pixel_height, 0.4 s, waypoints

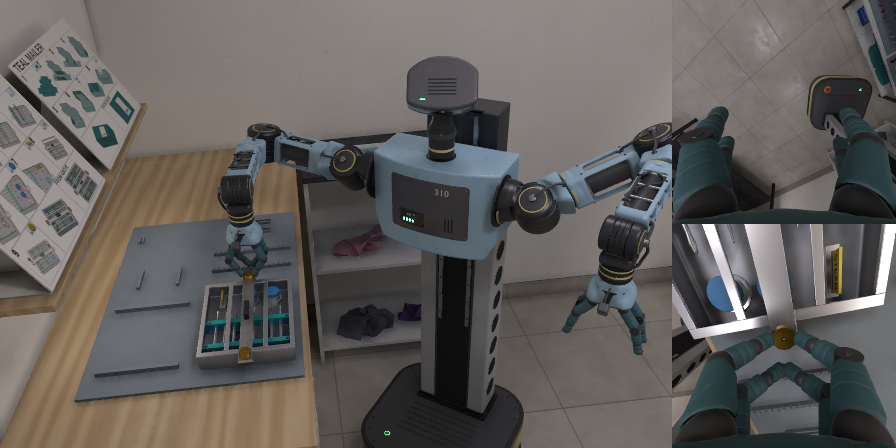R -274 913 1336, 0 100 0, -100 0 9, 17, tips 17 -17 130, 19 17 131, -19 5 126, -19 -5 126. L 469 869 984, 0 100 0, -85 0 53, 112, tips 19 66 131, 19 -66 131, -19 -66 131, -19 66 131. Base. Camera 980, -3 51 86, 100 6 0

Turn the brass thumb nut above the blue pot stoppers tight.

R250266068500525499485t501524488i499463477m500479486r500521486 L603331110
